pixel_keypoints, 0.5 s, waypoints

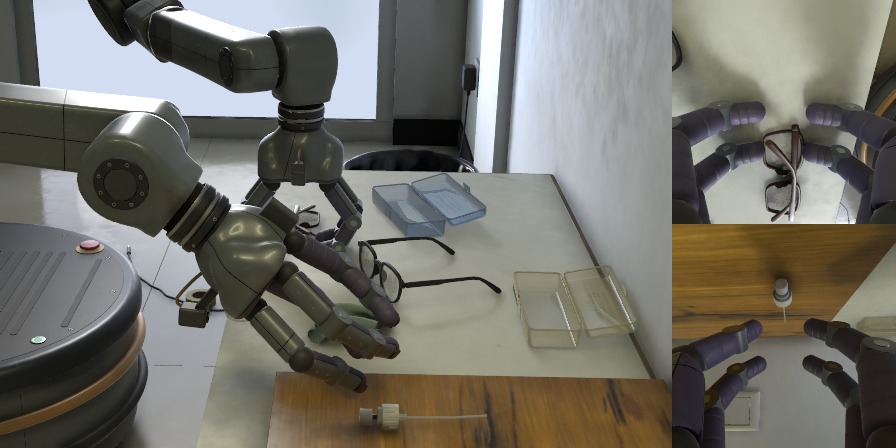R 28 110 1019, 78 60 20, 5 -37 93, 42, tips 22 -31 176, 22 30 176, -22 30 176, -22 -30 176. L -48 39 1492, -2 93 37, -100 -3 2, 35, tips 22 28 156, 22 -26 155, -22 -28 155, -22 28 155. Camera 585, 1 -93 -37

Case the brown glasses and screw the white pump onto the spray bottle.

R427562500529703498530653502t500499500i500500500m500500500r500500500 L465406499445532498483534499t500500500i500500499m500503499r500498499
